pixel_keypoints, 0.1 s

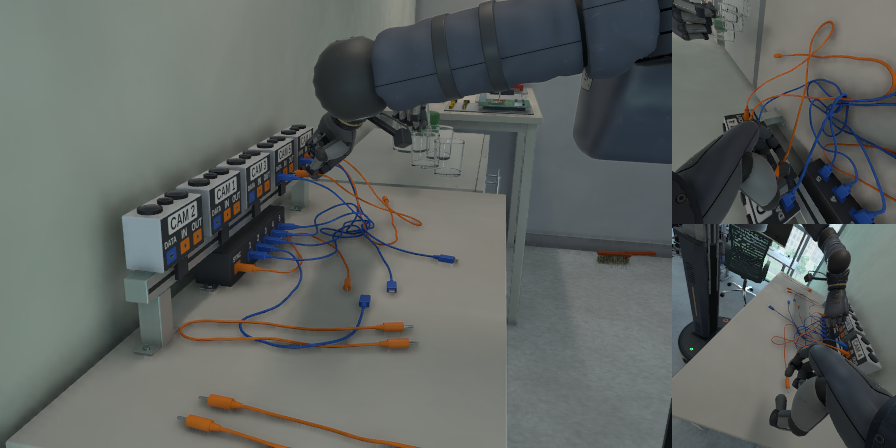R 187 -201 1448, 15 96 24, -33 27 -90, 16, tips 17 25 107, 17 69 108, 6 44 74, -10 40 66, -22 39 60. L -47 -83 1188, -68 71 19, -22 6 -97, 0, tips 17 -37 106, 19 -54 108, 7 -44 67, -10 -41 60, -21 -40 54. Base. Camera 397, 1 -95 -31

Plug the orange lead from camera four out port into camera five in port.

R577280500585360502582364498t500500500i500501500m500500500r500500500l501500500 L516356501469429501472429501t500498499i500503499m500500500r500500500l500500500 B500500500
